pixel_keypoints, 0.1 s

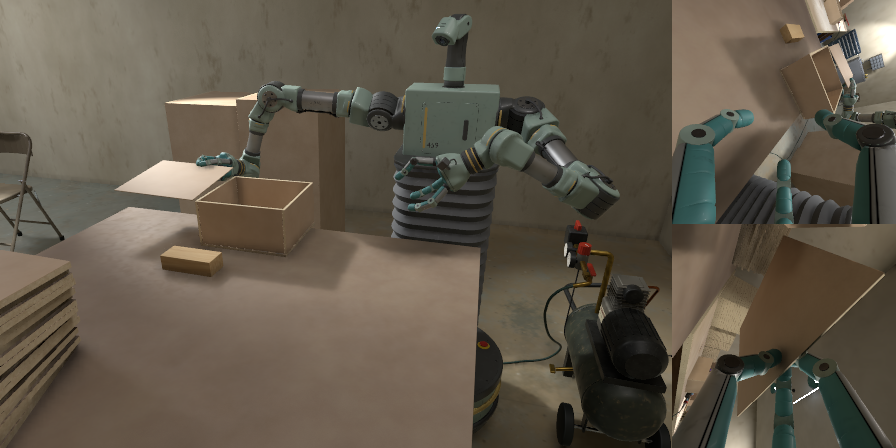R -425 -186 1482, -47 6 -88, 14 -98 -14, 0, tips 0 -11 145, 5 2 146, -5 3 146. L 183 -78 1159, -83 42 37, -52 -82 -23, 78, tips 0 47 147, 41 -23 147, -41 -24 147. Camera 570, -1 -92 -39

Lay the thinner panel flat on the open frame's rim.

R406409491382416491382395489t500519488i473485477m526485478 L617418501564428501581474500t500500500i500500500m500500500
